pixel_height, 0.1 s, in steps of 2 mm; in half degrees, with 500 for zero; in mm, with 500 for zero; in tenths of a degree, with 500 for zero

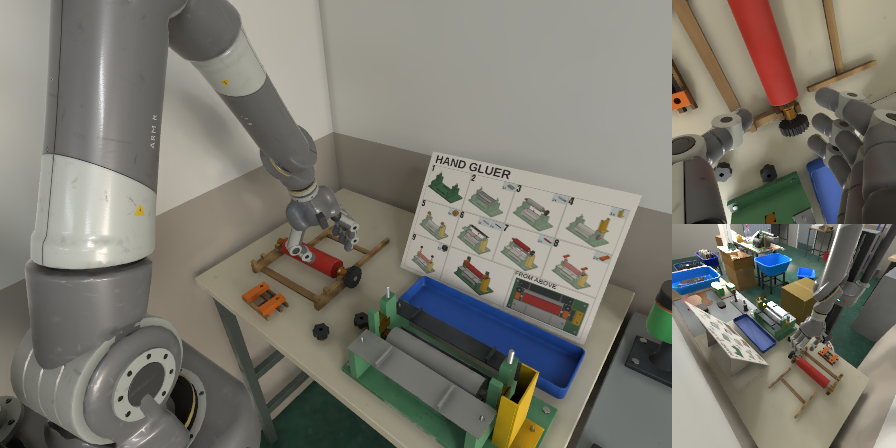R -79 543 736, 13 96 25, 88 -23 42, 66, tips 0 -47 176, 30 41 178, 0 42 178, -30 41 178. Base. Camera 1518, -6 55 83, 99 10 0

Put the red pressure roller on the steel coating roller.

R313240483492476492495t500503500i500500500m500499500r500500500 B500500500
